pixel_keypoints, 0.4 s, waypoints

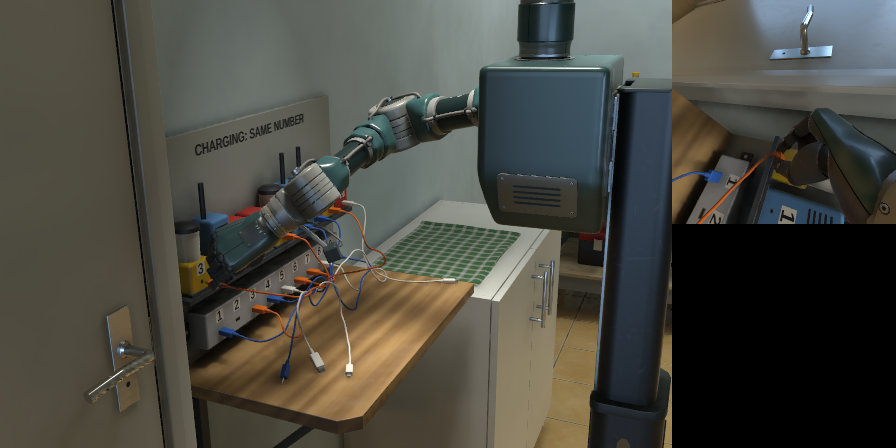R -195 98 1223, -51 57 65, -63 26 -73, 0, tips 13 37 124, 17 57 126, 6 45 62, -10 43 56, -22 42 51. Base. Camera 625, -3 -96 -29

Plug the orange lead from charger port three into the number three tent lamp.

R413526502388581503377587500t506526489i503473487m500499500r500500500l500500500 B500500500
